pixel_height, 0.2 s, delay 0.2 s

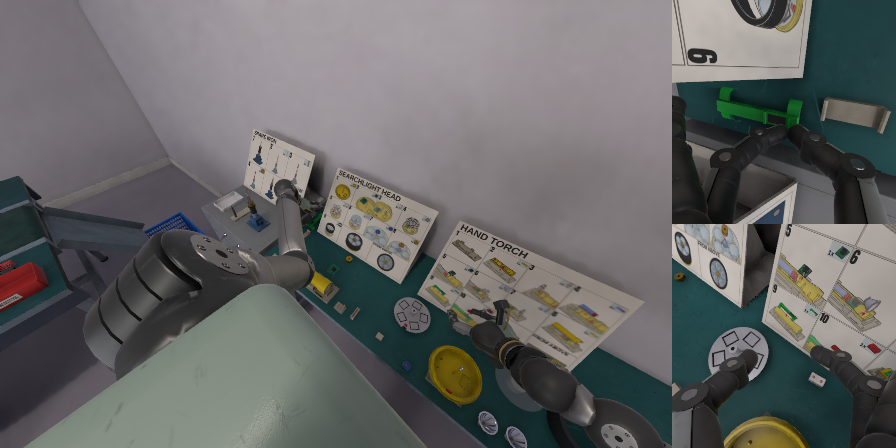R 352 614 247, -5 64 77, 100 1 6, 49, tips 0 -34 145, 23 103 129, 0 32 147, -23 100 131. L -123 723 712, 28 93 23, -59 36 -72, 0, tips 0 13 144, 23 -90 139, 0 -3 145, -23 -93 137. Base. Head 46 46. Camera 765, 0 72 69, 100 0 0

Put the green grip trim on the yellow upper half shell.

R464313150500500500501t500500500i500500499m500499500r500502498 L308220040507500495512t500504502i500486490m500488502r500490492 B500500500
